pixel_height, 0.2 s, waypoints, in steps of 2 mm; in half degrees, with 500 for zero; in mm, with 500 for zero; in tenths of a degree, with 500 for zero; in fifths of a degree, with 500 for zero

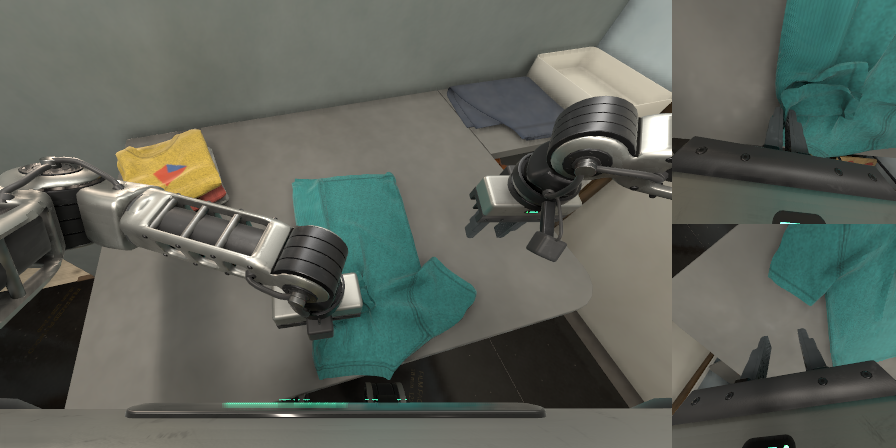R 248 385 247, 0 99 14, -100 0 -1, 39. L -26 458 121, -1 100 0, 99 1 15, 5. Base. Head 0 56. Camera 1278, 0 83 56, 100 0 0

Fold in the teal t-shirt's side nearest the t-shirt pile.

R486229446 L322325409500501499495 E500499
